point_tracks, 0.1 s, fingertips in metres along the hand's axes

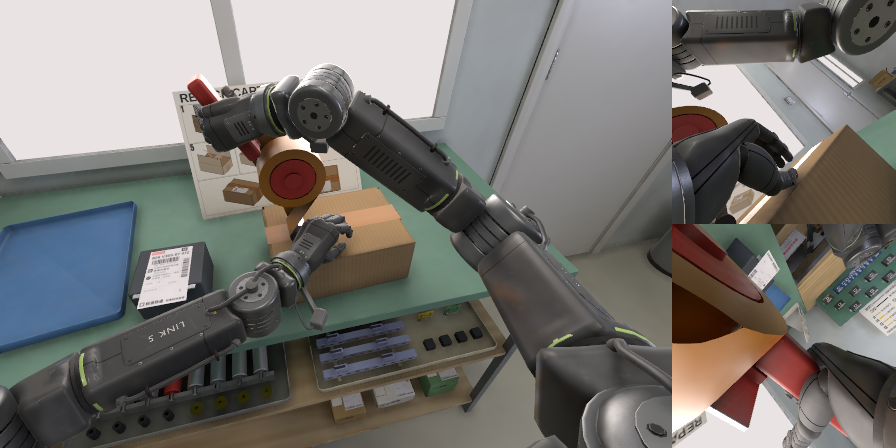R -187 -157 499, -59 -44 68, -74 63 -23, 12, tips -16 0 98, 19 24 66, 4 25 66, -7 23 65, -16 27 67. L 13 29 581, 45 3 89, -35 93 14, 10, tips 14 -30 103, 18 -52 105, 3 -53 105, -11 -53 102, -23 -55 92. Base. Head -26 41. Camera 1346, 0 -75 -66
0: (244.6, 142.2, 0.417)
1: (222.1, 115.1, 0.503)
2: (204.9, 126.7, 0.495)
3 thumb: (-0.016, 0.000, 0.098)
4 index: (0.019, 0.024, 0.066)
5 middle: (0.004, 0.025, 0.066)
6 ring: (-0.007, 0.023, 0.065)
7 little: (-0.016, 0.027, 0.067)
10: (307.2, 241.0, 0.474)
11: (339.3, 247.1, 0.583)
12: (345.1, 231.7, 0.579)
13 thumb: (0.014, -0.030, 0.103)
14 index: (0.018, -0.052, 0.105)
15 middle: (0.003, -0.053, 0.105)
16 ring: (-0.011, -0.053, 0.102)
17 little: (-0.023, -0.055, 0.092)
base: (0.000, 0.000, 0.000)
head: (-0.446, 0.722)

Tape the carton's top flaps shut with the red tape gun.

0: (224.8, 153.0, 0.422)
1: (202.1, 125.1, 0.504)
2: (191.2, 132.2, 0.499)
3 thumb: (-0.014, 0.005, 0.100)
4 index: (0.019, 0.025, 0.063)
5 middle: (0.004, 0.026, 0.062)
6 ring: (-0.007, 0.022, 0.059)
7 little: (-0.013, 0.025, 0.060)
10: (307.3, 243.1, 0.482)
11: (335.9, 256.5, 0.593)
12: (347.4, 226.2, 0.585)
13 thumb: (0.009, 0.000, 0.105)
15 middle: (0.003, -0.054, 0.105)
base: (0.000, 0.000, 0.001)
